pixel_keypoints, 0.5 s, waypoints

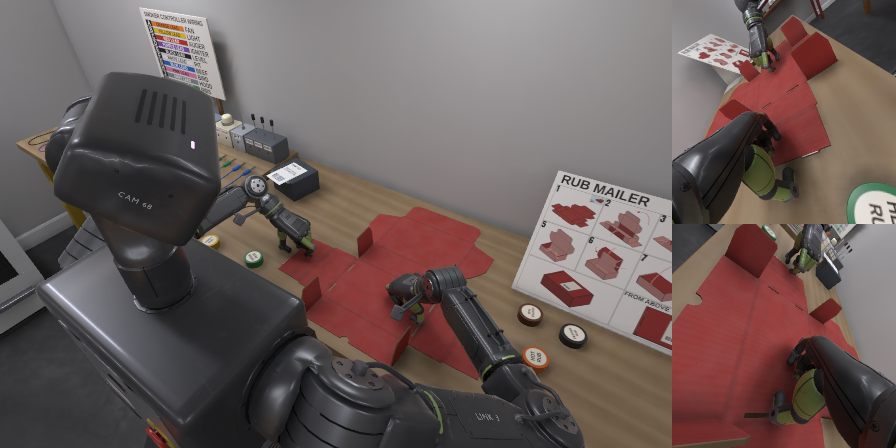R 165 211 984, 13 73 67, -54 -52 66, 27, tips 16 17 106, 16 75 107, 6 43 74, -10 40 66, -21 39 59. L -104 87 1151, 15 79 59, -88 -17 45, 28, tips 16 -17 107, 16 -76 107, 6 -43 74, -10 -40 66, -21 -39 59. Base. Camera 797, -6 -77 -64

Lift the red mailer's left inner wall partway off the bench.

R566586506575645502560623507t500500500i499506503m500500500r500500500l500500500 L458501498459548499475554496t500500500i500500500m500500500r500500500l500500500 B500500500
